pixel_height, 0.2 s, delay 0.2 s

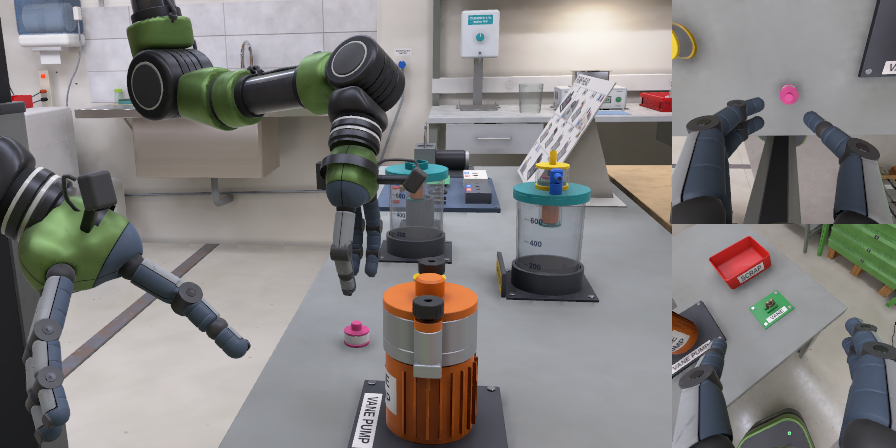R -139 223 457, 53 68 -51, -69 0 -72, 126, tips 0 -75 146, 12 74 147, -12 74 147. L 17 262 794, 1 100 4, -29 4 -96, 43, tips 0 31 146, 12 -30 147, -12 -30 147. Base. Camera 351, -1 25 97, 100 2 0

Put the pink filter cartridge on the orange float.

R148371129 L353291067499504501499t500500500i500500500m500500500 B500500500
